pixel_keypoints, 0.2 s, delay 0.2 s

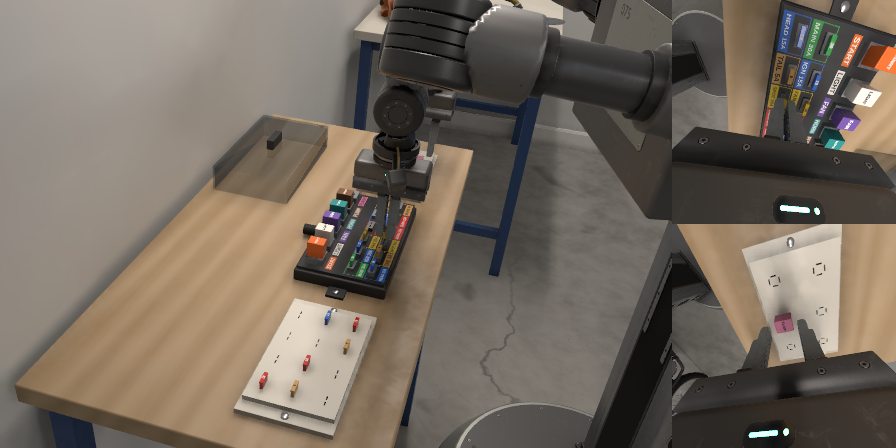R 158 -148 1334, -7 84 53, -96 -20 20, 38. L 78 7 1090, -7 84 53, -96 -20 20, 4. Camera 639, 7 -84 -53

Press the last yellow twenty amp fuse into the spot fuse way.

R589296500595388500566380500 L556415506541513505553516506
